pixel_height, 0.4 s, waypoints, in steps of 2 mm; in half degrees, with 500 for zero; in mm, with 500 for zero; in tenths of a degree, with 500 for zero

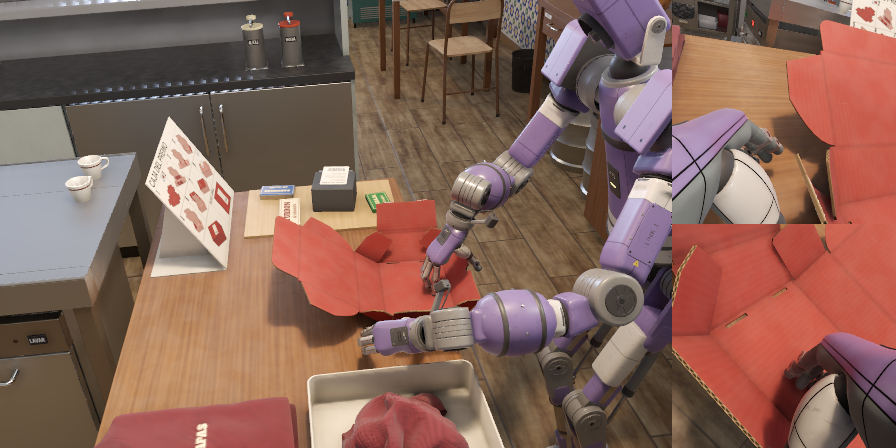R 226 911 1240, 31 95 9, -91 32 -27, 96, tips 15 -12 123, 21 106 124, 4 102 124, -13 107 121. L 65 888 1033, 6 69 73, 100 -10 1, 96, tips 15 13 123, 21 -106 124, 4 -106 125, -13 -107 122. Base. Camera 1764, -3 52 86, 100 6 0

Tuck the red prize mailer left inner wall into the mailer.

R456280422501499496500t500500500i500501500m501512501 L391333438t500500500i500500500m500500500r500500500 B500500500
